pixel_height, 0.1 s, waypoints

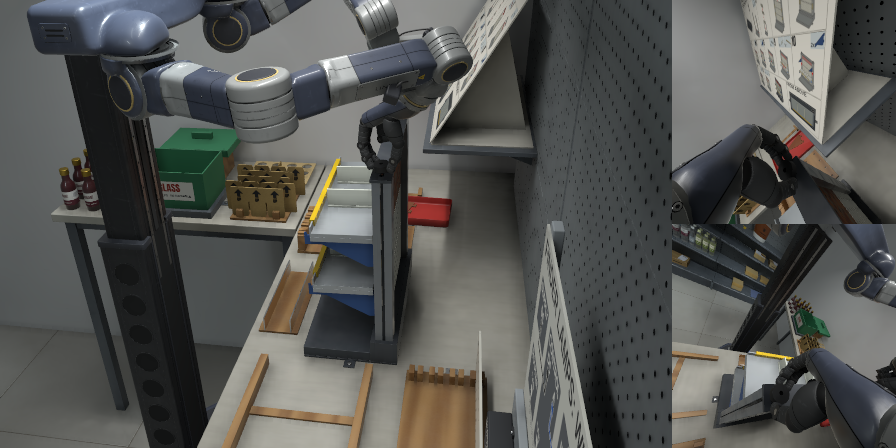R 63 493 1079, 0 100 0, -76 0 65, 23, tips 15 27 124, 23 65 126, 6 64 125, -10 42 59, -21 41 53. L 121 493 1394, 0 100 0, -36 0 -93, 22, tips 16 -28 124, 23 -65 125, 6 -65 125, -10 -43 56, -22 -42 51. Base. Camera 912, -2 50 87, 100 4 0

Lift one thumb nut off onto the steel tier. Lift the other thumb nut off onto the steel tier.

R380161420500500500485t501504499i500498499m500498500r501500500l500500500 L398101421501502500484t498495498i499502500m499507497r500500500l500500500 B501500500
